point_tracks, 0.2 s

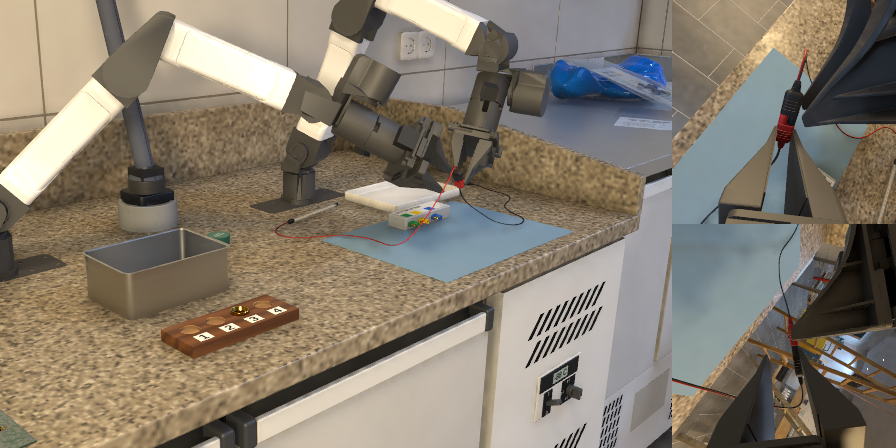R 163 -70 1275, 88 43 22, 38 -90 24, 32. L 197 -75 1298, -30 93 -20, -93 -24 27, 16. Camera 428, 2 -95 -30
0: (372.6, 143.6, 1.249)
1: (433.9, 193.0, 1.268)
2: (445.4, 163.6, 1.281)
10: (480.0, 107.1, 1.322)
11: (448.8, 173.1, 1.302)
12: (470.8, 178.3, 1.293)

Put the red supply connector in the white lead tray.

0: (358.3, 136.9, 1.242)
1: (419.9, 186.3, 1.264)
2: (431.2, 156.6, 1.277)
10: (477.7, 103.7, 1.331)
11: (451.8, 171.2, 1.313)
12: (467.6, 174.3, 1.305)
